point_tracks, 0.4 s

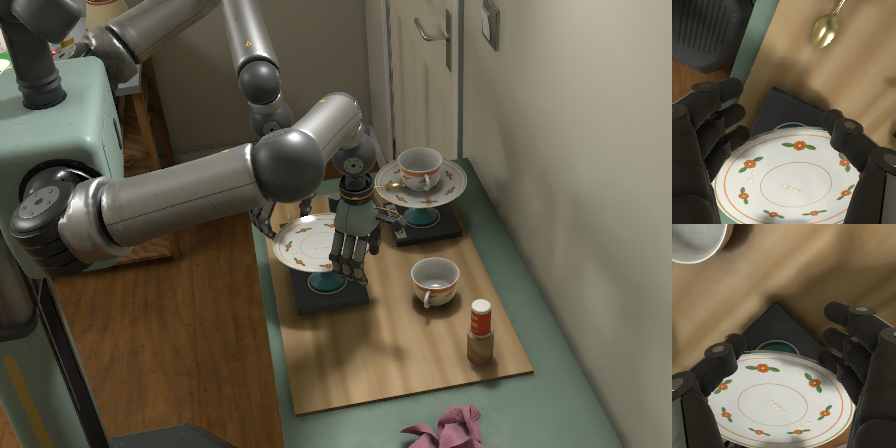R 50 67 1602, 9 79 60, -50 56 -66, 65, tips 0 -42 145, 23 41 147, 0 40 147, -23 37 147. L -99 -6 1726, 8 79 61, 84 -38 39, 66, tips 0 42 145, 23 -41 147, 0 -41 147, -23 -38 146. Base. Camera 1153, -8 -79 -61
0: (357.5, 207.2, 1.529)
1: (372.9, 246.4, 1.630)
2: (350.9, 273.5, 1.573)
3: (0.000, -0.042, 0.145)
4: (0.023, 0.041, 0.147)
5: (0.000, 0.040, 0.147)
6: (-0.023, 0.037, 0.147)
10: (277.9, 170.1, 1.652)
11: (303.4, 212.1, 1.742)
12: (266.1, 228.4, 1.709)
13: (0.000, 0.042, 0.145)
14: (0.023, -0.041, 0.147)
15: (0.000, -0.041, 0.147)
16: (-0.023, -0.038, 0.146)
base: (0.000, 0.000, 0.000)

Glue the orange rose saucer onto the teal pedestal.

0: (367.1, 206.8, 1.514)
1: (382.1, 246.5, 1.615)
2: (360.2, 273.7, 1.559)
3: (0.000, -0.041, 0.146)
5: (0.000, 0.041, 0.147)
6: (-0.023, 0.038, 0.147)
10: (270.2, 162.8, 1.659)
11: (295.8, 205.1, 1.749)
12: (259.0, 221.0, 1.716)
16: (-0.023, -0.039, 0.146)
